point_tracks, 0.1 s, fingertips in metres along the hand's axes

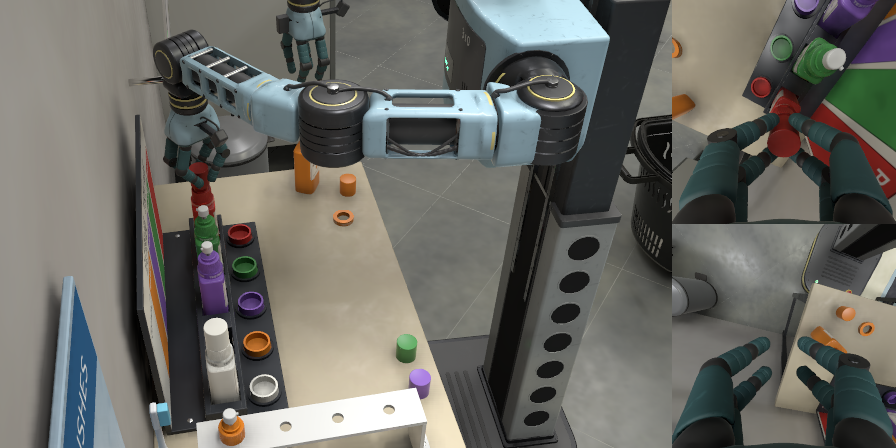R -60 -299 1542, 0 75 66, 44 59 -68, 28, tips 19 -22 131, 19 22 131, -19 22 131, -19 -22 131. L -232 -86 1345, 0 75 66, -75 43 -50, 8, tips 19 12 130, 19 -12 130, -19 -10 130, -19 9 130. Base. Camera 1789, 0 -75 -66
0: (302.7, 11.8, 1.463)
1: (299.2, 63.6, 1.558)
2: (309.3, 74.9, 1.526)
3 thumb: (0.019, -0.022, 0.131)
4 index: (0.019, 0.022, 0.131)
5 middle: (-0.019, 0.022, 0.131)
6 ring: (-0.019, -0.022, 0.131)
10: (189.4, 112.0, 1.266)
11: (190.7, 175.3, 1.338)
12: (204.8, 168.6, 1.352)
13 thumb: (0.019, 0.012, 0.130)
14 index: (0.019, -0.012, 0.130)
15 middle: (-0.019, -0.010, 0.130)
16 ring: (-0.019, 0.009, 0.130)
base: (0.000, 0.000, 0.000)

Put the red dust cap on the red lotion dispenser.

0: (302.8, 11.8, 1.463)
1: (299.2, 63.6, 1.558)
2: (309.3, 74.9, 1.526)
4 index: (0.019, 0.022, 0.132)
6 ring: (-0.019, -0.022, 0.132)
10: (189.3, 113.9, 1.269)
11: (192.8, 176.1, 1.343)
12: (202.7, 171.3, 1.352)
13 thumb: (0.019, 0.006, 0.128)
14 index: (0.019, -0.001, 0.125)
15 middle: (-0.019, -0.003, 0.127)
16 ring: (-0.019, 0.002, 0.127)
